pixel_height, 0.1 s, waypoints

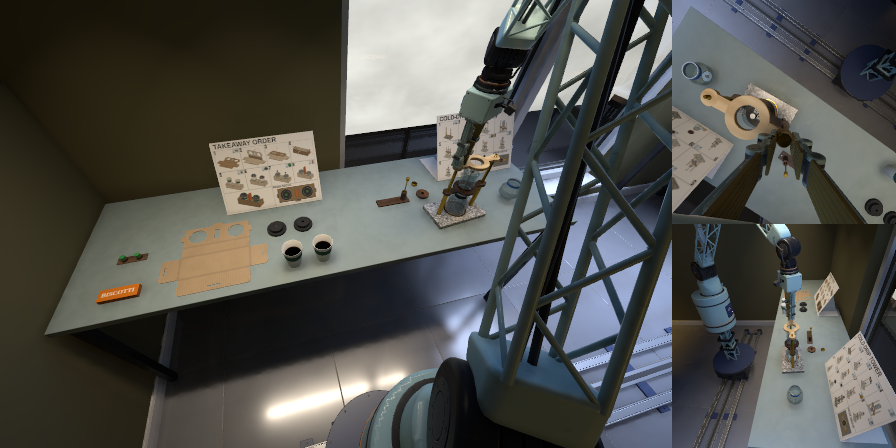R 438 550 791, 0 100 0, -76 0 -65, 26. Base. Camera 847, 0 75 66, 100 0 0

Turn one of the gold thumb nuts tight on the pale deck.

R460159297500561500474 B500500500
